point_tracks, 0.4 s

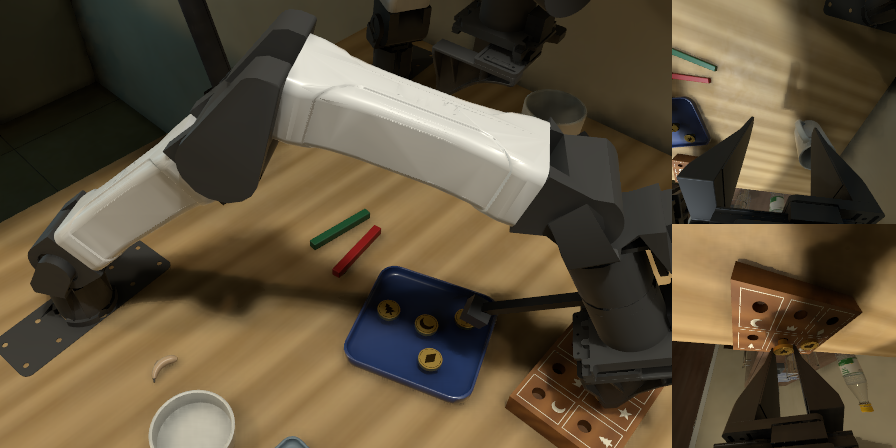R 256 155 595, 50 69 52, 24 -69 68, 24. L 151 -185 771, 1 66 75, 63 -59 51, 75. Camera 582, 0 -69 -72
0: (566.7, 308.0, 0.533)
1: (607.2, 407.6, 0.581)
2: (604.9, 367.2, 0.610)
10: (473.8, -21.6, 0.681)
11: (478.9, 54.4, 0.796)
12: (437.3, 90.5, 0.747)

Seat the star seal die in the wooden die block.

0: (565.3, 312.1, 0.537)
1: (606.2, 409.2, 0.586)
2: (604.0, 371.2, 0.614)
